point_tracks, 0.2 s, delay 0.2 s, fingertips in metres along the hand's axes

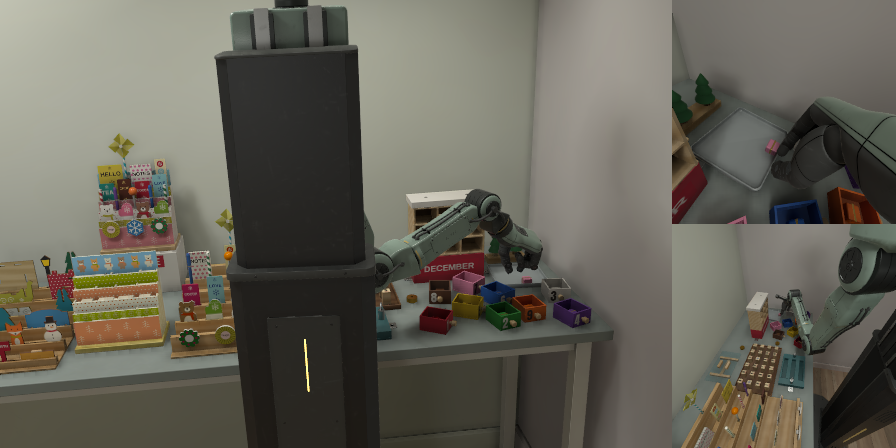R 481 116 1760, 2 79 61, 99 -8 7, 2, tips 19 40 149, 21 70 150, 8 53 89, -13 48 80. Base. Camera 781, -5 -94 -33
0: (521.5, 231.0, 1.687)
1: (510.6, 266.6, 1.759)
2: (518.7, 265.9, 1.761)
3 thumb: (0.019, 0.040, 0.149)
4 index: (0.021, 0.070, 0.150)
5 middle: (0.008, 0.053, 0.089)
6 ring: (-0.013, 0.048, 0.080)
base: (0.000, 0.000, 0.000)

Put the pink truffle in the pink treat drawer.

0: (535.0, 234.9, 1.673)
1: (525.9, 266.7, 1.757)
2: (533.6, 266.7, 1.754)
3 thumb: (0.020, 0.042, 0.149)
4 index: (0.022, 0.070, 0.150)
5 middle: (0.008, 0.053, 0.090)
